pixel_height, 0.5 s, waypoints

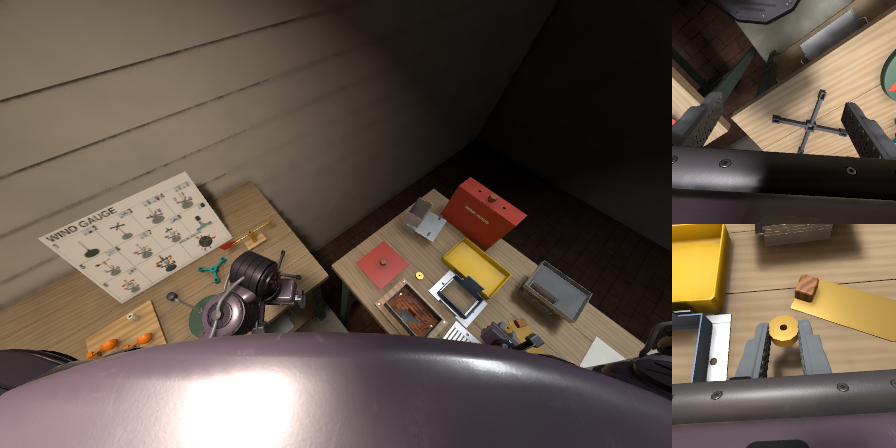R 526 785 110, 62 61 50, 63 0 -78, 25. L -147 609 150, 0 100 0, -100 0 1, 110. Base. Camera 843, 0 84 54, 100 0 0

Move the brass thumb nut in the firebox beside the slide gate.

R499332017507499492491 L278302234500500500500 B500500500
